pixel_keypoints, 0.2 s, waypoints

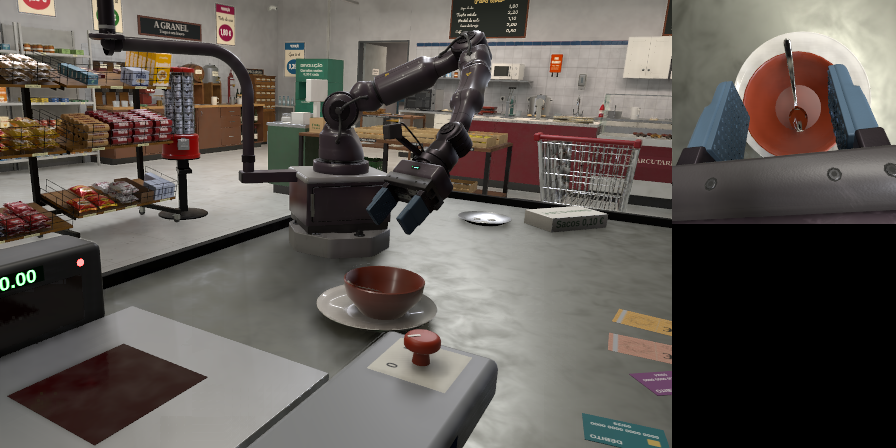R 90 -11 878, -62 72 -30, -62 -21 76, 60. Camera 360, 3 -97 -25

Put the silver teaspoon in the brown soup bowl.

done
